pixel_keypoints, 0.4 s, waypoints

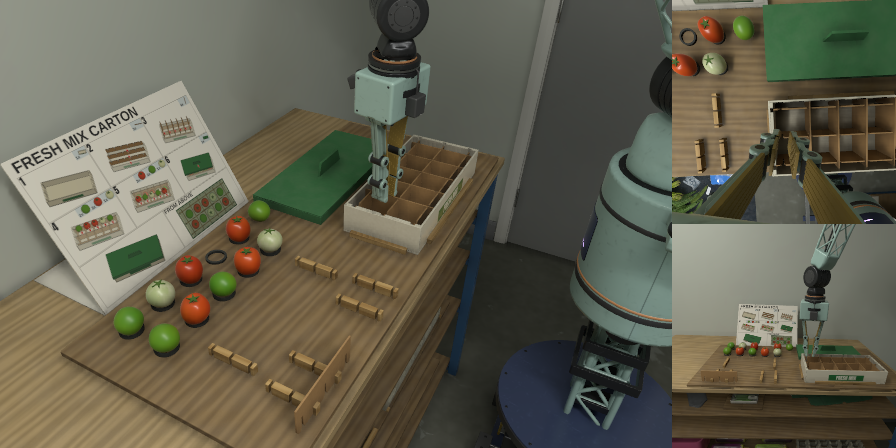R 97 -74 1084, -1 81 59, 64 -45 63, 18. Base. Camera 695, 1 -82 -58

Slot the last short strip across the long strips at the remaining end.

R539409398526500408544493399 B500500500
